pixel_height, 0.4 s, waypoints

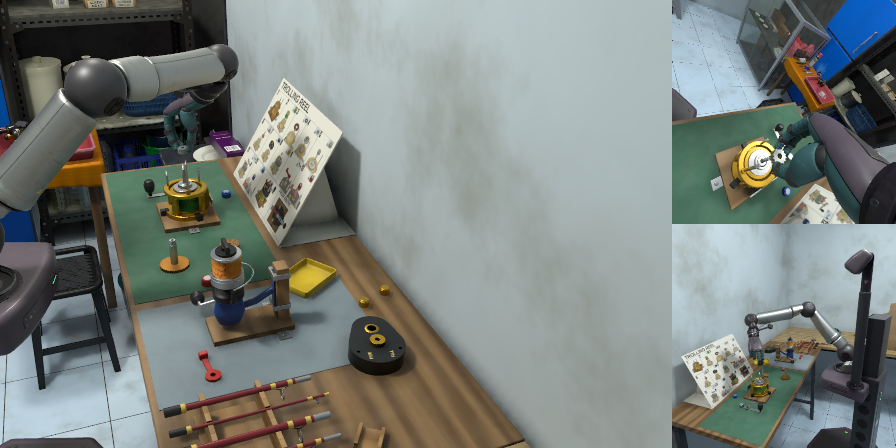R -340 603 1462, 0 100 -1, -86 1 51, 15, tips 15 29 124, 24 60 126, 7 59 125, -11 43 56, -22 42 51. Base. Camera 794, 1 48 88, 100 -3 0

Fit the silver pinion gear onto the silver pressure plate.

R181155159500497500485t502515496i498489496m500495498r500500500l501500500 B500501500
